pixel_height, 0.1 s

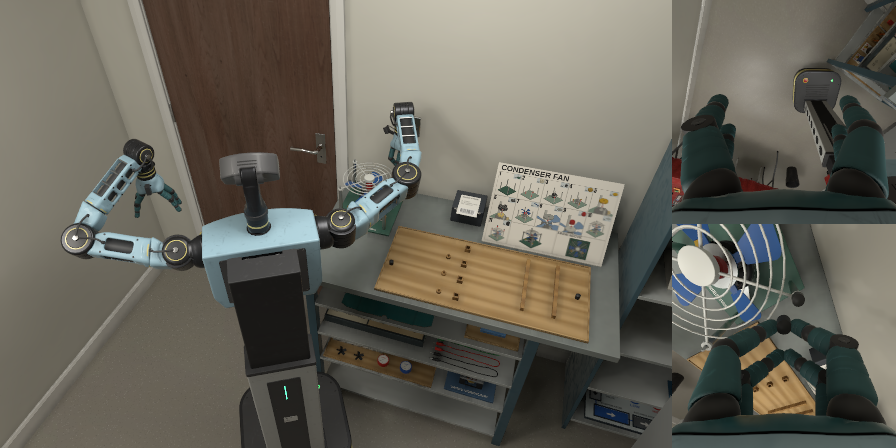R 203 1225 1625, 2 100 -1, 74 0 68, 10, tips 18 -13 130, 19 13 131, -19 6 128, -19 -6 128. L -622 1142 1313, 0 100 0, 98 0 18, 112, tips 19 66 131, 19 -66 131, -19 -66 131, -19 66 131. Base. Camera 1457, -2 69 73, 100 4 0

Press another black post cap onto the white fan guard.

R401162231500500500490t500508497i500488495m500494497r500506497 L157206314r500500500 B500517529
